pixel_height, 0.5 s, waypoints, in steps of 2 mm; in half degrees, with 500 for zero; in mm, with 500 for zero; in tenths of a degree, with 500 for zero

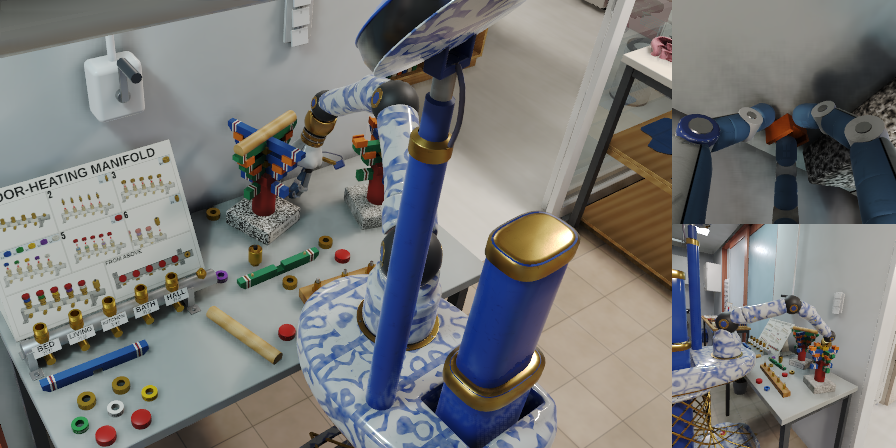R -13 1202 1553, -30 95 -10, -51 -25 -82, 21, tips 0 -17 147, 14 8 146, -18 13 148. Base. Camera 1964, 6 64 76, 100 -9 0

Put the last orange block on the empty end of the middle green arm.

R303187380504507483493t500500500i500500500m508490496 B500500500
